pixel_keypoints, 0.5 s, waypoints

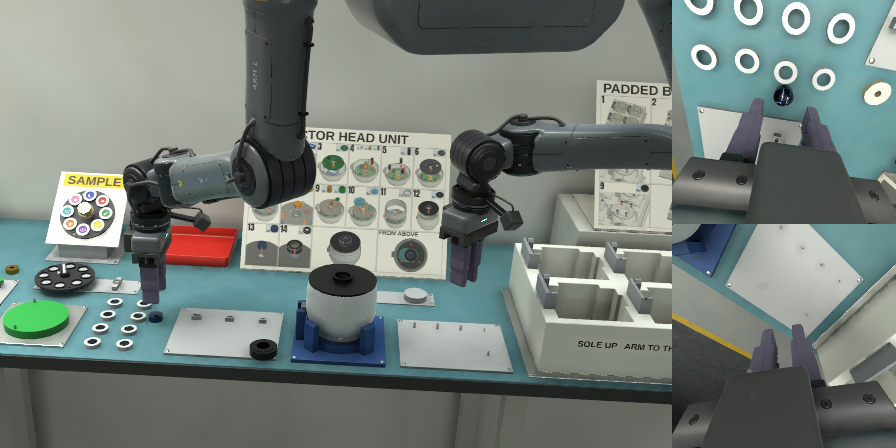R 212 85 1388, -4 92 40, 70 -26 67, 19. L -324 117 1495, -4 92 40, 3 -40 92, 43. Base. Camera 780, 4 -92 -40

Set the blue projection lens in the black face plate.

R633475500 L317538511324614511316640511 B500500500
